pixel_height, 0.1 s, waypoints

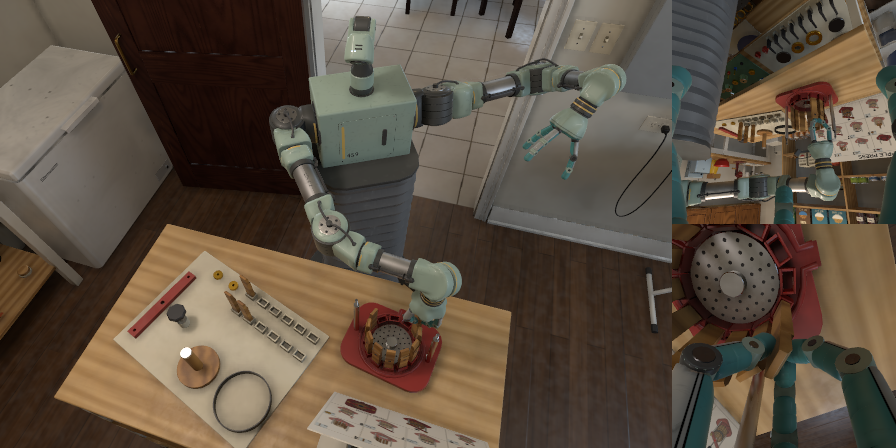R 186 1124 483, -6 100 5, 96 4 27, 6, tips 0 -16 146, 6 4 144, -8 5 144. L 539 917 865, -49 82 -31, 81 29 -51, 142, tips 0 82 147, 71 -41 147, -71 -41 147. Base. Camera 1279, -3 81 58, 100 4 0

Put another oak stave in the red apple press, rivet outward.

R419319141500500500495t499519490i501490498m505487494 L539158363499501499500 B500500500
